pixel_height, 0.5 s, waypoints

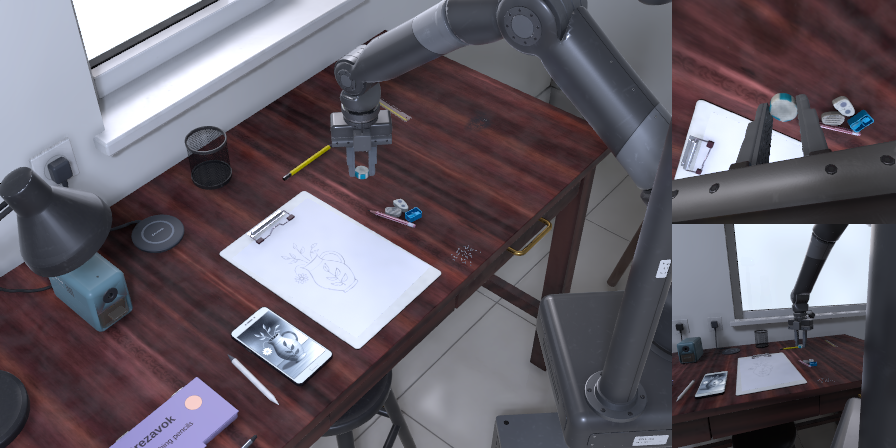R 7 1144 1339, 0 100 -1, 100 0 4, 27. Camera 1207, -3 69 72, 100 4 0

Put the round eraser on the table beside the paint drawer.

R395126064500500500490
